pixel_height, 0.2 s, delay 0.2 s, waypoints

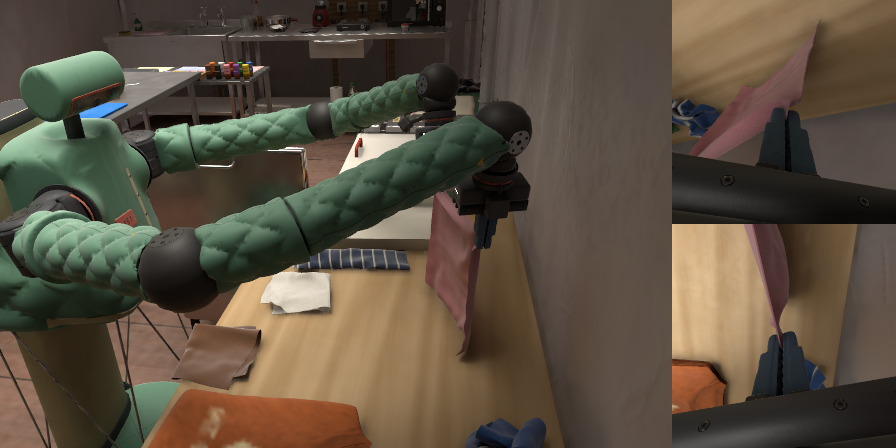R 232 462 819, -1 99 17, 100 0 8, 2. L 210 469 1090, 3 94 -34, 76 20 62, 2. Base. Camera 746, -2 46 89, 100 4 0

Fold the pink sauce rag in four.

R449263242501501500503 L418200237497501499499 B500500500
